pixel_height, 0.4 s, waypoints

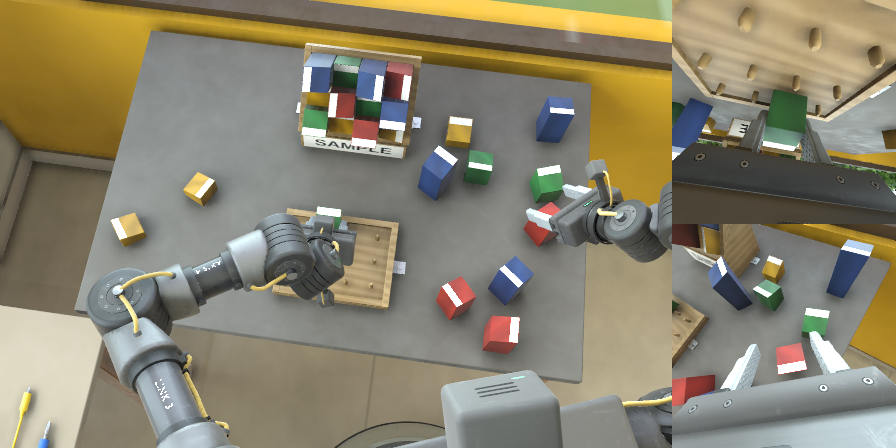R 364 1246 529, -36 76 54, 83 0 56, 70. L -20 1314 515, 9 76 64, -99 0 14, 43. Base. Camera 1366, 0 93 37, 100 0 0

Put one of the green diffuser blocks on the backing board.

R551202120 L326226048500500500483
